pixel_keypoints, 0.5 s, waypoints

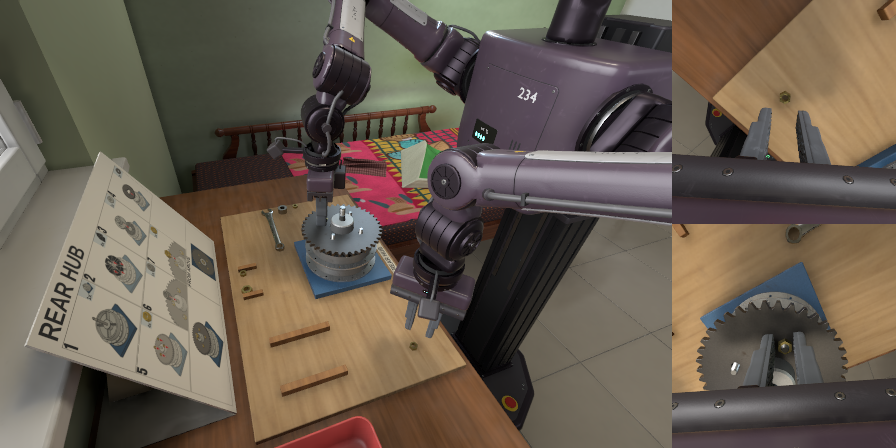R -29 -17 709, -3 78 62, 4 -62 78, 18. L 141 169 569, -2 79 62, -90 -29 33, 24. Base. Camera 552, 2 -79 -61

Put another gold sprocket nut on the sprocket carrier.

R485411498488493507483484489 L597575500 B500500500
